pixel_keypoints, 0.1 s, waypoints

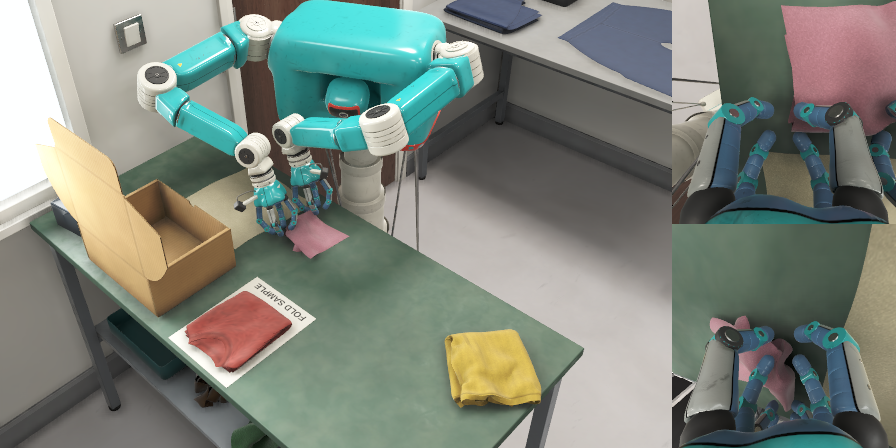R -136 10 1900, 29 87 40, 8 -43 90, 30, tips 0 -22 123, 22 0 123, 0 22 123, -22 0 123. L -51 -44 1960, 29 87 39, -8 43 -90, 30, tips 0 22 123, 22 0 123, 0 -21 123, -22 0 123. Base. Camera 1257, -3 -76 -64

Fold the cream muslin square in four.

R428438499442510497446494501t500492500i508500500m500509500r492500500 L464408500477477497480463502t500509500i508500500m500491500r492500500 B500500500
